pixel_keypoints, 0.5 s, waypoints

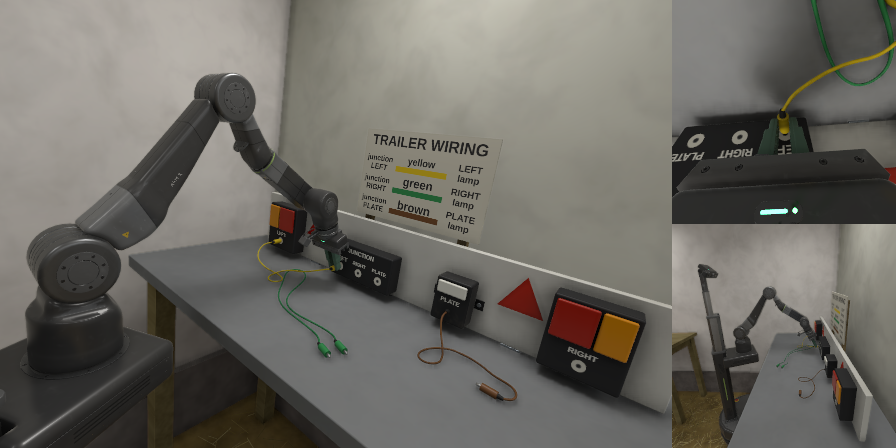R -4 129 1082, 16 84 52, -74 -24 62, 14. Base. Camera 436, 12 -97 -23

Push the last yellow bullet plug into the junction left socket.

R495511513504558517499555509 B500500500
